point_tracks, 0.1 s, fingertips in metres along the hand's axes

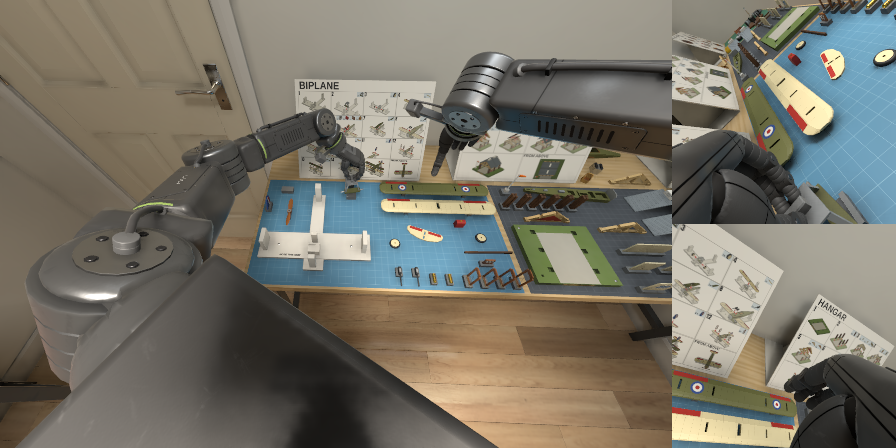R 222 -139 502, 0 55 83, 54 -70 47, 81, tips 13 -10 103, 18 89 104, 3 90 105, -11 90 102, -24 88 86. L 51 -148 766, 0 55 83, -100 -3 1, 4, tips 14 -30 104, 19 -49 104, 6 -45 105, -8 -34 50, -18 -33 45. Base. Head 32 56. Camera 1430, 0 -55 -83
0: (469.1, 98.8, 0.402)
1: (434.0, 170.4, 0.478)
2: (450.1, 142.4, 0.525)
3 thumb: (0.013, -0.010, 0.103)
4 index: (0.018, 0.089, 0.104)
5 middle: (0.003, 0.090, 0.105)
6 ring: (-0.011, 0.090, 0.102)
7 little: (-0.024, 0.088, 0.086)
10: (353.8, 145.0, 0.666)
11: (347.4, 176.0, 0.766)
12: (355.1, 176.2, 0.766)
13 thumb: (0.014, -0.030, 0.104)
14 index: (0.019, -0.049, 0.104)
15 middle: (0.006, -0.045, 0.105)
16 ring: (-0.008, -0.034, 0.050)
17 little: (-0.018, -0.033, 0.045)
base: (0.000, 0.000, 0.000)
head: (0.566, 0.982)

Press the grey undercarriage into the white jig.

0: (469.1, 98.9, 0.401)
1: (434.0, 170.5, 0.478)
2: (450.1, 142.5, 0.525)
10: (354.2, 138.3, 0.648)
11: (348.3, 171.1, 0.748)
12: (354.8, 171.2, 0.748)
13 thumb: (0.013, -0.039, 0.101)
14 index: (0.019, -0.047, 0.103)
15 middle: (0.005, -0.039, 0.101)
16 ring: (-0.008, -0.034, 0.049)
17 little: (-0.018, -0.033, 0.044)
